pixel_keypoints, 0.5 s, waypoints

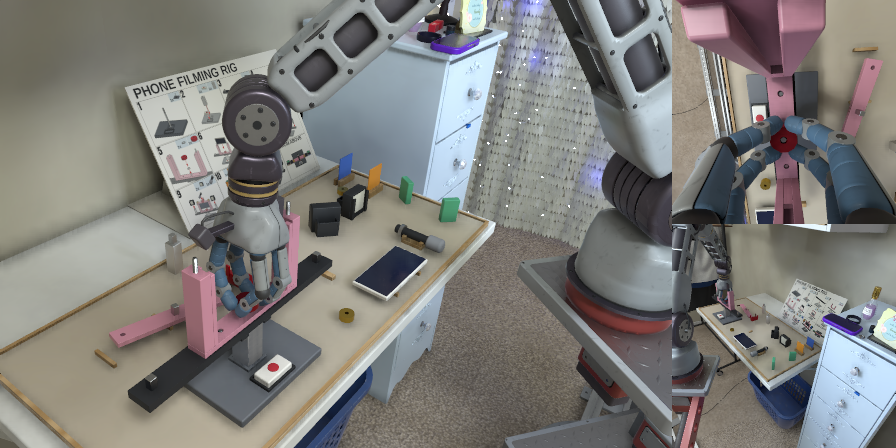R -118 98 735, -12 88 46, -80 -36 48, 2, tips 19 -9 146, 18 9 145, -18 12 146, -18 -11 145. Base. Camera 1429, 7 -85 -52

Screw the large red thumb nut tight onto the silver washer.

R418497488408615497413604503t499502499i500497499m500495498r500502499 B500500500
